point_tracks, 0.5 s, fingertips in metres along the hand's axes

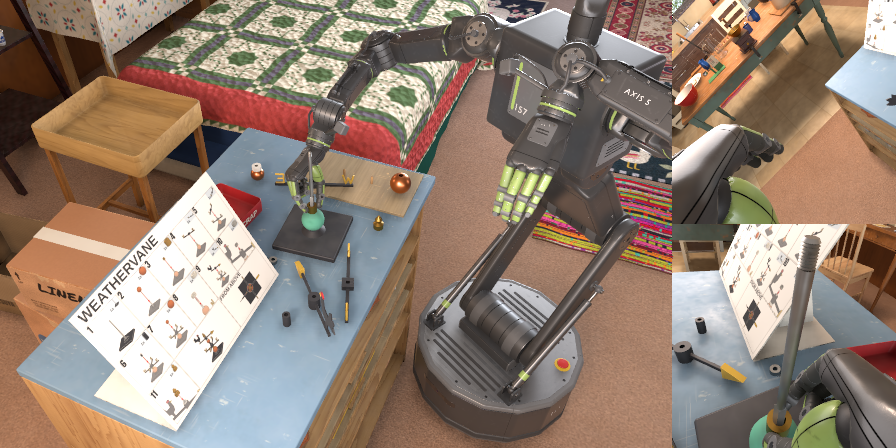R -59 -44 1443, 22 93 28, -89 31 -33, 10, tips 15 29 124, 15 63 126, 7 44 69, -9 40 61, -21 40 55. L 304 -54 1023, 1 72 69, 59 -56 58, 96, tips 15 12 123, 21 -106 124, 4 -106 125, -13 -107 122, -28 -104 102. Base. Camera 1059, -1 -72 -69
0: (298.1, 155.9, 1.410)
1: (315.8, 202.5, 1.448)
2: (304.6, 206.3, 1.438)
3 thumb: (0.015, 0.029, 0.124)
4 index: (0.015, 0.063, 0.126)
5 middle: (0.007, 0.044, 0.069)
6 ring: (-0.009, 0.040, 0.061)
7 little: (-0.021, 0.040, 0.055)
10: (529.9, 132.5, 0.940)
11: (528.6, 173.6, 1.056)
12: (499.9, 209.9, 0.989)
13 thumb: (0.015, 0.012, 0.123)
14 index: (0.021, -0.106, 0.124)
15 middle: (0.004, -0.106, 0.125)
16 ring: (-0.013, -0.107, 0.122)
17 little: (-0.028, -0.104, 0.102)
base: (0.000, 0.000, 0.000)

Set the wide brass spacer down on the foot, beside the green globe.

0: (296.4, 131.5, 1.363)
1: (312.9, 180.9, 1.399)
2: (305.1, 183.4, 1.393)
3 thumb: (0.016, 0.035, 0.123)
4 index: (0.016, 0.057, 0.124)
5 middle: (0.007, 0.044, 0.066)
6 ring: (-0.010, 0.041, 0.059)
7 little: (-0.021, 0.041, 0.053)
10: (529.8, 132.4, 0.940)
11: (528.5, 173.5, 1.056)
12: (499.8, 209.8, 0.989)
